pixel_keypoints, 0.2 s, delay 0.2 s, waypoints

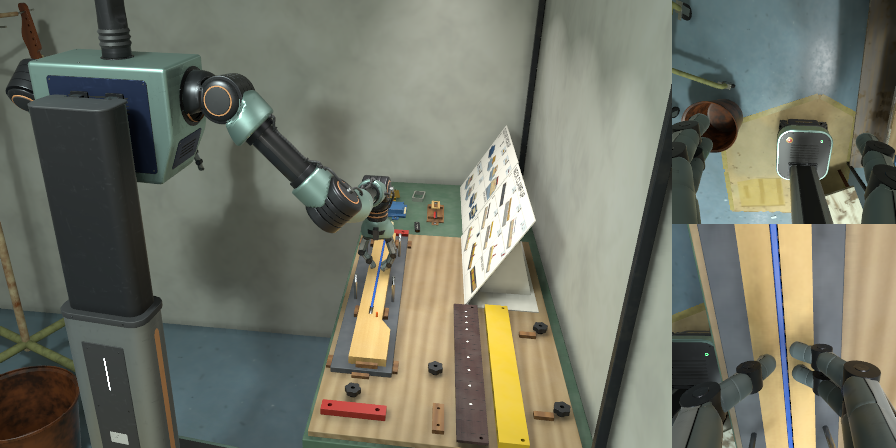R 120 113 1792, 6 88 46, 98 3 -18, 13, tips 0 -16 145, 12 13 147, -12 15 146. L -507 -193 2053, 0 91 42, 97 10 -23, 126, tips 0 75 145, 12 -74 147, -12 -74 147. Base. Camera 936, 0 -91 -42

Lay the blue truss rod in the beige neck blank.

R542493499535549497549551496t500500500i500501500m500500500 L340356500364412500323407500 B500500500
